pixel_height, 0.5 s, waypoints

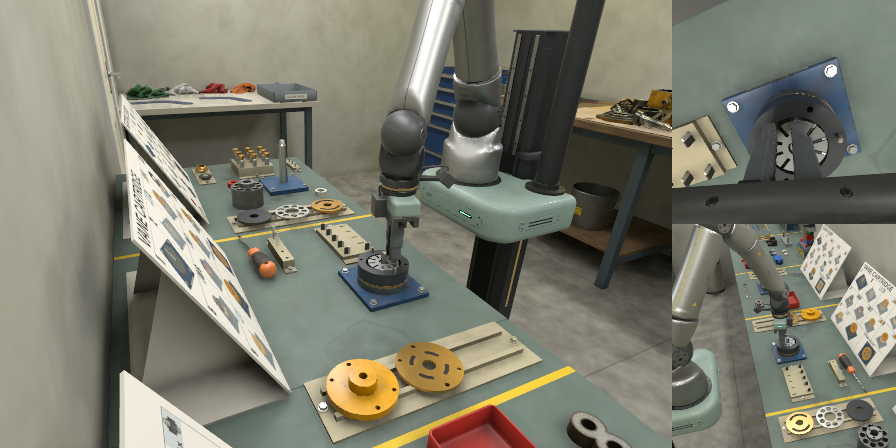R 117 379 702, 0 100 0, 16 0 -99, 13. Base. Camera 447, 1 42 91, 100 -2 0

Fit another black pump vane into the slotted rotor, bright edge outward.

R373232064500476500500
